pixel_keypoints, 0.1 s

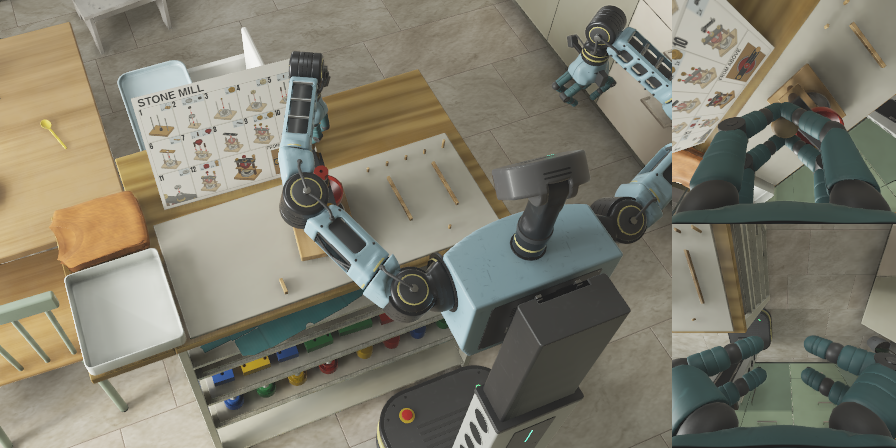R 564 -292 1816, -1 55 83, 92 -32 22, 34, tips 19 -25 109, 19 25 110, -19 25 109, -19 -26 110. L -63 -208 1830, 0 55 83, 88 40 -26, 0, tips 20 2 128, 19 -7 131, -19 -4 130, -19 6 130. Base. Camera 1649, 1 -55 -83

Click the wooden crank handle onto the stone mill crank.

R753257500t500499500i500500500m500500500r500500500 L471316500477370500468364501t499515502i500492498m500489501r500509500 B500500500
